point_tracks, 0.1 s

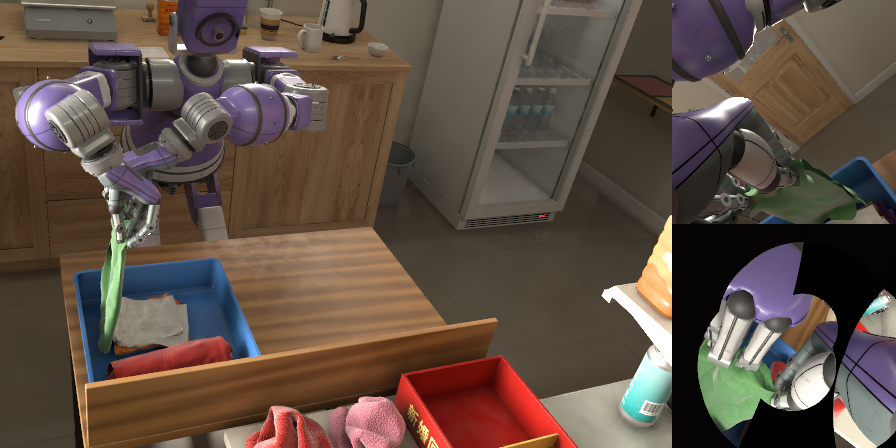R -350 19 1170, -24 91 33, 87 5 48, 0, tips 15 36 126, 22 51 126, 4 51 127, -13 47 121. L -381 -27 1236, -30 91 28, 85 12 51, 0, tips 13 -36 125, 20 -49 125, 4 -50 126, -12 -47 122. Base. Camera 927, 16 -84 -52
0: (138.0, 167.6, 1.131)
1: (121.7, 234.1, 1.166)
2: (133.8, 234.6, 1.175)
3: (0.015, 0.036, 0.126)
4: (0.022, 0.051, 0.126)
5: (0.004, 0.051, 0.127)
6: (-0.013, 0.047, 0.121)
10: (135.9, 144.4, 1.202)
11: (127.1, 208.8, 1.241)
12: (115.8, 207.3, 1.231)
13: (0.013, -0.036, 0.125)
14: (0.020, -0.049, 0.125)
15: (0.004, -0.050, 0.126)
16: (-0.012, -0.047, 0.122)
base: (0.000, 0.000, 0.000)

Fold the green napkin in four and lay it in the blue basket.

0: (145.0, 169.8, 1.135)
1: (129.9, 235.5, 1.173)
2: (141.8, 235.8, 1.183)
3: (0.017, 0.058, 0.118)
4: (0.020, 0.042, 0.122)
5: (0.005, 0.044, 0.123)
6: (-0.013, 0.047, 0.122)
10: (142.5, 146.8, 1.207)
11: (135.1, 210.4, 1.249)
12: (123.8, 209.3, 1.239)
13: (0.017, -0.055, 0.119)
14: (0.020, -0.038, 0.121)
15: (0.004, -0.045, 0.123)
